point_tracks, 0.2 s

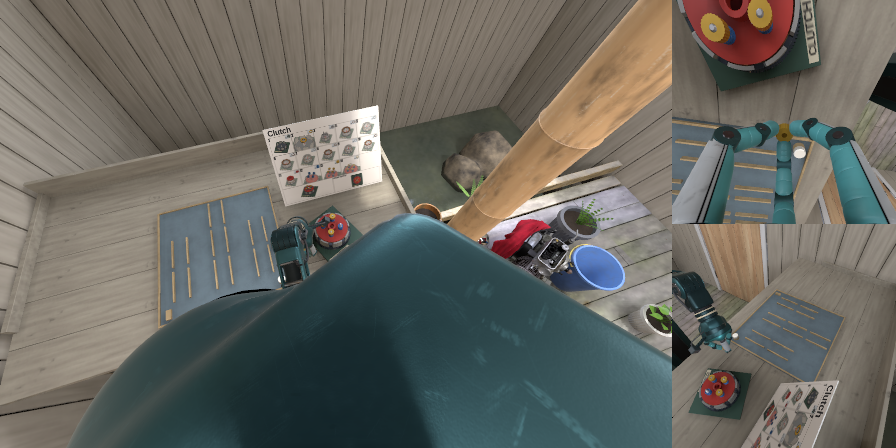R -112 84 833, -1 46 89, -4 89 -46, 16, tips 0 -16 152, 14 8 151, -14 8 152. Base. Head -53 63. Camera 885, 0 -46 -89
0: (296.2, 233.0, 0.726)
1: (301.5, 243.6, 0.841)
2: (300.4, 253.7, 0.825)
3: (0.000, -0.016, 0.152)
4: (0.014, 0.008, 0.151)
5: (-0.014, 0.008, 0.152)
base: (0.000, 0.000, 0.000)
head: (-0.918, 1.097)

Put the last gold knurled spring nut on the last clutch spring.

0: (309.4, 222.5, 0.732)
1: (313.2, 236.2, 0.843)
2: (312.2, 242.0, 0.834)
3: (0.000, -0.008, 0.148)
4: (0.004, 0.003, 0.146)
5: (-0.004, 0.003, 0.147)
head: (-0.916, 1.097)
